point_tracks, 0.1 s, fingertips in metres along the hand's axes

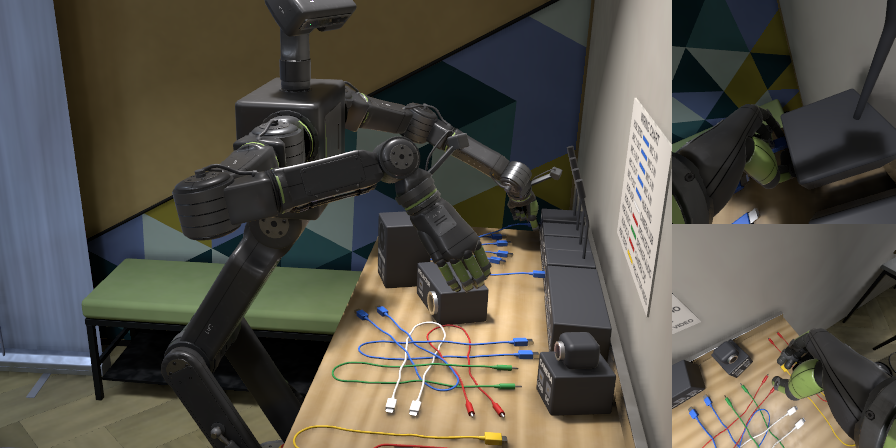R 221 73 1252, 38 65 65, 42 51 -75, 19, tips 15 30 125, 21 64 125, 4 64 125, -12 65 122, -27 67 109. L 557 12 2161, 33 90 30, -14 35 -93, 12, tips 17 -28 106, 17 -67 108, 6 -44 67, -10 -40 59, -22 -40 53. Base. Camera 794, 0 -94 -35
0: (451.4, 219.5, 1.173)
1: (465.7, 261.7, 1.267)
2: (479.2, 275.2, 1.237)
3 thumb: (0.015, 0.030, 0.125)
4 index: (0.021, 0.064, 0.125)
5 middle: (0.004, 0.064, 0.125)
6 ring: (-0.012, 0.065, 0.122)
7 little: (-0.027, 0.067, 0.109)
10: (524.1, 188.1, 2.125)
11: (535.8, 229.5, 2.146)
12: (534.6, 225.3, 2.176)
13 thumb: (0.017, -0.028, 0.106)
14 index: (0.017, -0.067, 0.108)
15 middle: (0.006, -0.044, 0.067)
16 ring: (-0.010, -0.040, 0.059)
17 little: (-0.022, -0.040, 0.053)
base: (0.000, 0.000, 0.000)

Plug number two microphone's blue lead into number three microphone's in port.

0: (450.9, 219.0, 1.174)
1: (465.2, 261.3, 1.267)
2: (478.9, 274.8, 1.237)
7 little: (-0.028, 0.067, 0.109)
10: (519.2, 187.5, 2.130)
11: (530.7, 228.9, 2.150)
12: (530.0, 224.9, 2.179)
13 thumb: (0.017, -0.029, 0.106)
14 index: (0.017, -0.065, 0.107)
15 middle: (0.006, -0.044, 0.073)
16 ring: (-0.010, -0.041, 0.064)
17 little: (-0.021, -0.040, 0.056)
